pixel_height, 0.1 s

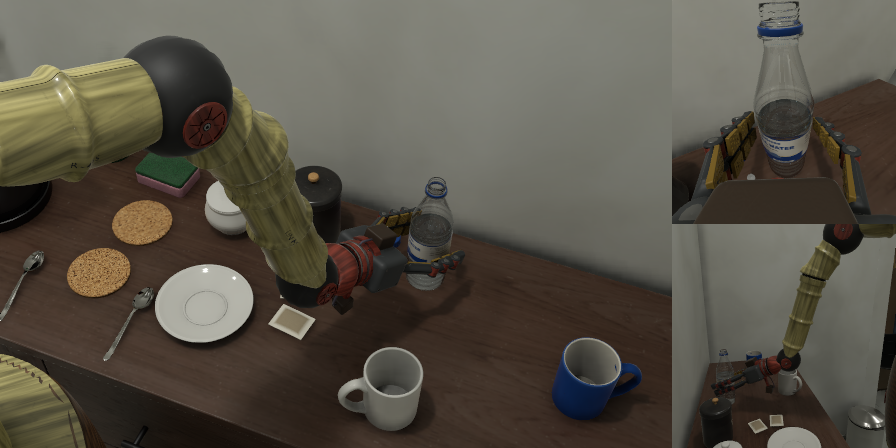R 154 1035 899, 67 43 61, 67 0 -74, 86. Camera 1118, 1 74 67, 100 -1 0

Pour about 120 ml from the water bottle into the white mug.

R431239083500500500467
